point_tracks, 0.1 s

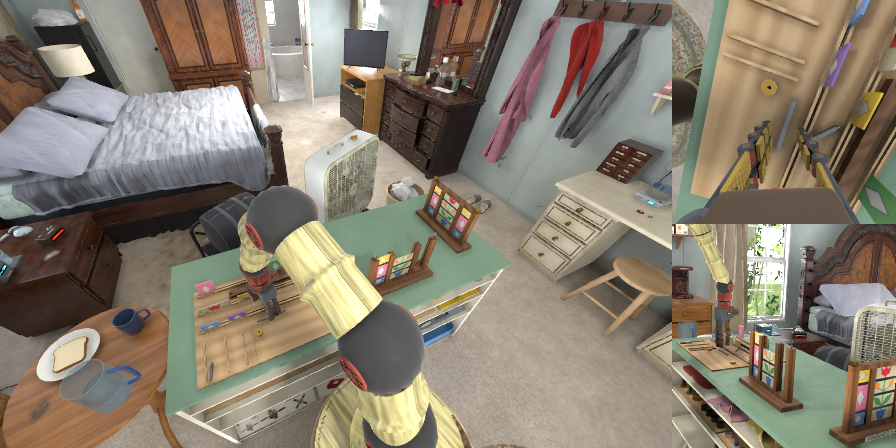R -245 319 954, 0 72 69, -71 -49 51, 39. Base. Camera 953, 0 -72 -69
0: (263.2, 291.0, 0.871)
1: (273.9, 313.6, 0.939)
2: (264.9, 303.3, 0.969)
base: (0.000, 0.000, 0.000)

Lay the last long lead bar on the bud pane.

0: (263.6, 291.1, 0.874)
1: (271.9, 313.0, 0.944)
2: (267.5, 303.6, 0.971)
